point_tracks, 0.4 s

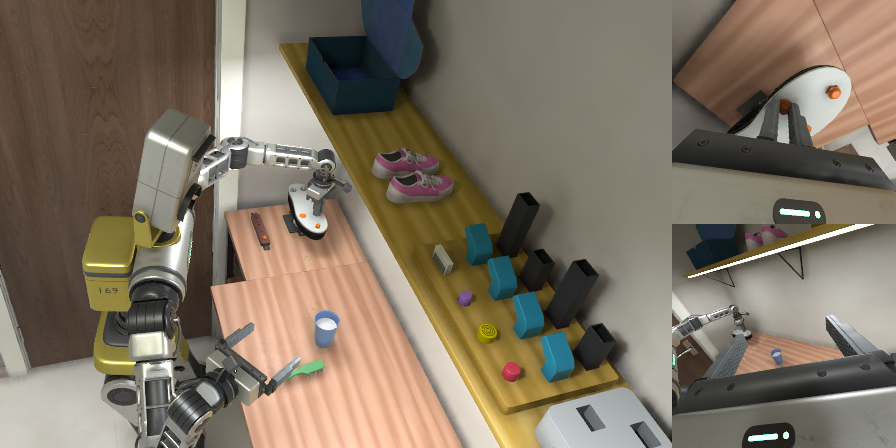R -127 239 1239, 60 -41 69, 78 48 -40, 110. L -61 -45 2142, -14 74 66, -51 52 -69, 14. Base. Camera 2315, 14 -74 -66
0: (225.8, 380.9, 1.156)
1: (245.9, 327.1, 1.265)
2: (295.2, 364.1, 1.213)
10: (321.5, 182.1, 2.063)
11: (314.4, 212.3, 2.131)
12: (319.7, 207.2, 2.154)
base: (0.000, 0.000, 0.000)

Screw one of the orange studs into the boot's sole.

10: (321.5, 182.1, 2.063)
11: (314.1, 209.7, 2.141)
12: (320.0, 209.9, 2.144)
